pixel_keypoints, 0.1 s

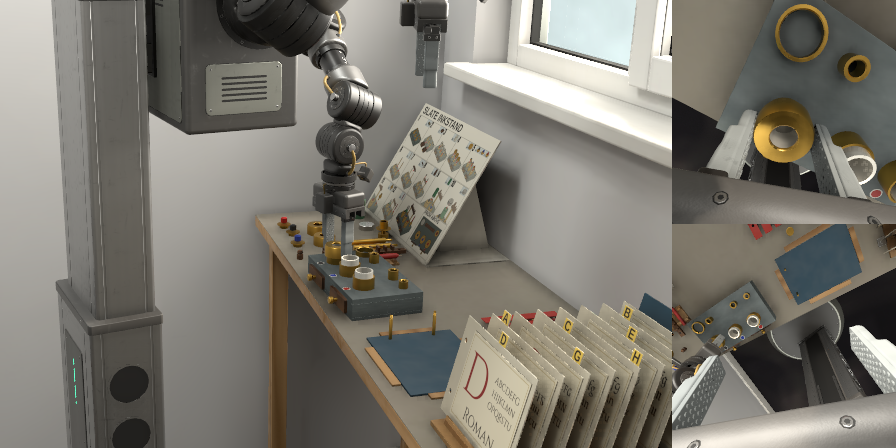R 145 -242 1582, -2 95 31, 2 31 -95, 110. L 3 44 1934, -2 95 30, 59 25 -77, 48. Base. Camera 701, 3 -95 -30

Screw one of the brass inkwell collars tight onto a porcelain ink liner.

R592163500 L502445500502540498498524502 B500500500
